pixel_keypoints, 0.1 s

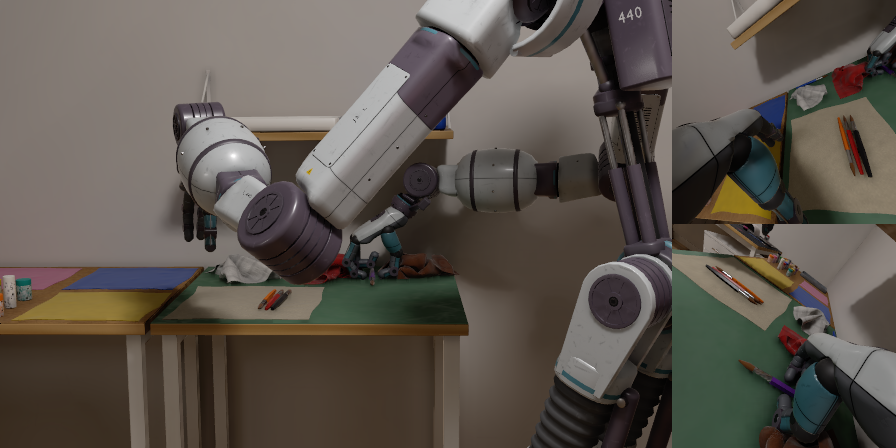R 84 126 2232, 1 99 15, -100 0 5, 12, tips 24 36 133, 26 81 136, 9 54 93. L -257 26 1889, 1 99 15, 31 14 -94, 119, tips 21 13 152, 30 -130 154, 6 -130 154. Base. Camera 1202, -1 -99 -14

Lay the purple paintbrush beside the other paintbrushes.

R535504500541581500530582500t500501500i500498500m500500499 L365426500 B500500500
